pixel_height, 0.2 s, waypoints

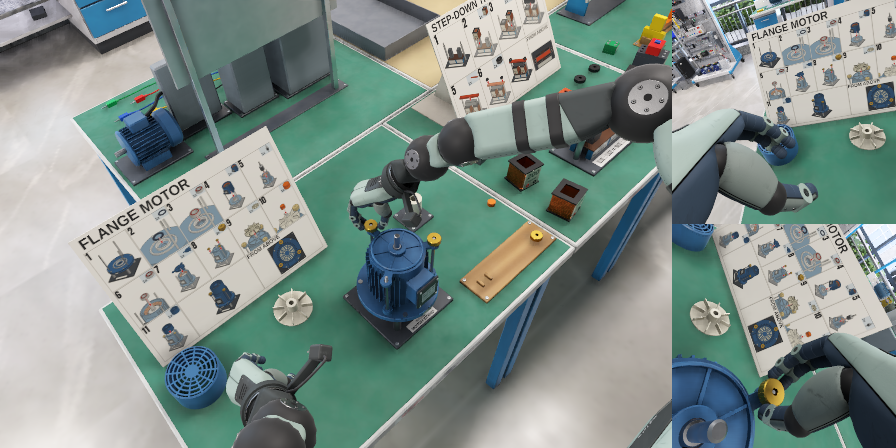R -7 717 589, 0 100 0, -94 0 34, 21, tips 9 20 104, 20 54 105, 5 54 106, -9 34 50. L -154 673 292, 21 86 47, 91 0 -41, 38, tips 13 -14 104, 20 -65 106, 5 -65 106, -8 -34 56. Base. Camera 902, -7 77 64, 100 10 0

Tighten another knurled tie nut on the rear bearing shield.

R369223184500457500508t501496500i500506500m500506499r500500502 L273371229500500500499t500500500i500500500m500500500r500500500 B500500500
